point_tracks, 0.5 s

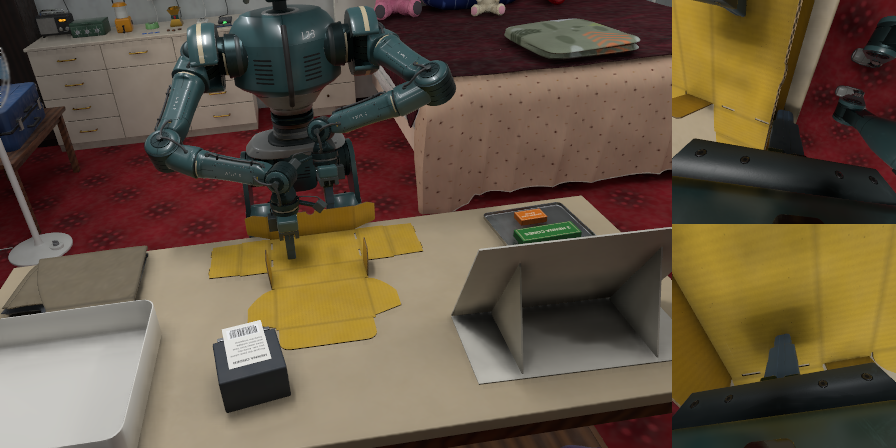R -111 73 1428, 7 86 50, 14 48 -86, 0. L -13 -39 1508, 11 96 26, -11 -25 96, 0. Base. Camera 1593, -8 -86 -51
0: (284.8, 210.2, 1.369)
1: (290.1, 250.4, 1.437)
2: (290.7, 254.7, 1.420)
10: (324.6, 162.9, 1.477)
11: (329.5, 207.2, 1.518)
12: (330.3, 208.9, 1.499)
base: (0.000, 0.000, 0.000)

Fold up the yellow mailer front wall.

0: (285.1, 213.1, 1.375)
1: (290.1, 252.6, 1.445)
2: (290.8, 257.0, 1.427)
10: (326.9, 162.2, 1.483)
11: (331.7, 206.0, 1.526)
12: (332.6, 207.9, 1.507)
